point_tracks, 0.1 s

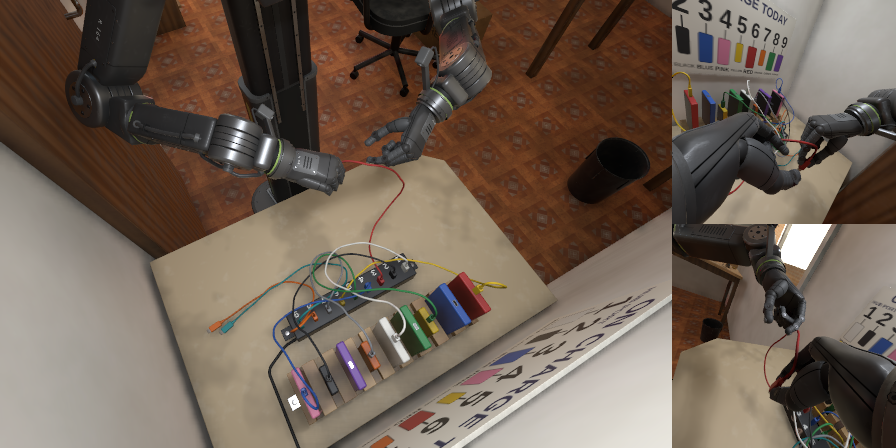R -4 -84 671, 30 24 92, 94 7 -33, 1, tips 12 29 105, 13 48 105, 5 38 52, -8 36 47, -18 35 42. L 63 -131 642, -86 23 45, -5 -93 37, 12, tips 13 -22 104, 13 -57 105, 5 -37 62, -9 -34 55, -18 -33 50. Base. Camera 759, 1 -43 -90
0: (309.2, 150.7, 0.561)
1: (327.7, 178.0, 0.675)
2: (338.4, 178.4, 0.668)
3: (0.012, 0.029, 0.105)
4: (0.013, 0.048, 0.105)
5: (0.005, 0.038, 0.052)
6: (-0.008, 0.036, 0.047)
7: (-0.018, 0.035, 0.042)
10: (437.1, 126.0, 0.587)
11: (369.7, 141.9, 0.648)
12: (371.2, 157.2, 0.636)
13: (0.013, -0.022, 0.104)
14: (0.013, -0.057, 0.105)
15: (0.005, -0.037, 0.062)
16: (-0.009, -0.034, 0.055)
17: (-0.018, -0.033, 0.050)
base: (0.000, 0.000, 0.000)

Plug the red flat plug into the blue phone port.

0: (300.7, 148.2, 0.588)
1: (319.9, 174.7, 0.702)
2: (329.6, 175.0, 0.695)
3: (0.014, 0.048, 0.098)
4: (0.017, 0.030, 0.098)
6: (-0.008, 0.035, 0.048)
7: (-0.018, 0.036, 0.042)
10: (420.5, 144.9, 0.616)
11: (357.2, 154.8, 0.676)
12: (357.2, 169.6, 0.663)
14: (0.012, -0.056, 0.105)
